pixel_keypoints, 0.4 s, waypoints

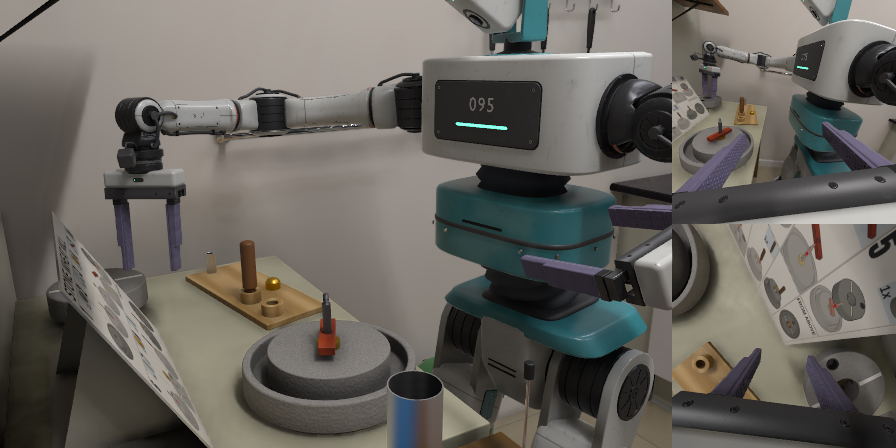R -329 69 1051, 2 98 19, -99 0 13, 77. L 284 20 689, -35 -7 93, 86 -42 30, 128. Base. Camera 476, -3 -96 -27

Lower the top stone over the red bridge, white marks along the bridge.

R285476590317562607267567586 L829541500 B500500500
